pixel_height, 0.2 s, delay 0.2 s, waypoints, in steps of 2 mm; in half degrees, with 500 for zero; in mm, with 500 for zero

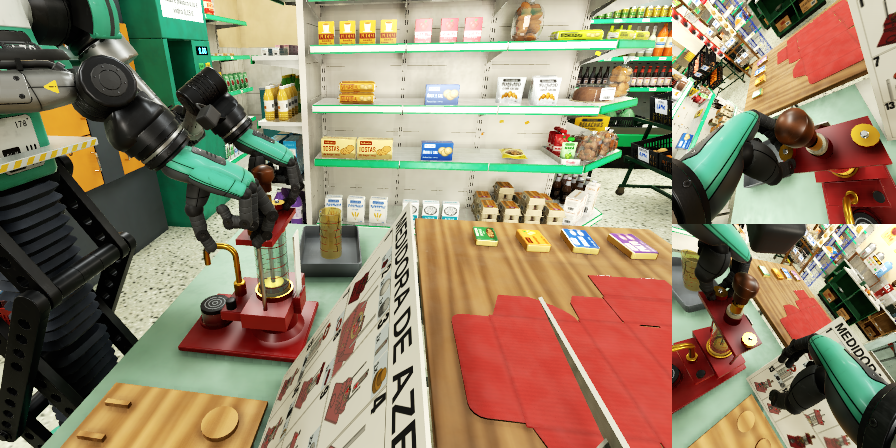R -140 224 448, 1 100 1, 95 -1 32, 44, tips 15 17 124, 24 76 125, 6 77 125, -10 40 66, -22 39 60. L -111 248 641, 0 100 0, -99 0 -16, 18, tips 15 -29 124, 23 -63 124, 5 -61 123, -10 -40 64, -21 -39 58. Camera 1255, -1 41 91, 100 1 0

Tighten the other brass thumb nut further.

R233239515500500500501t500500500i499500500m500500500r500499499l500500500 L278201504500507500485t507452474i496523490m500519491r500500496l501500497
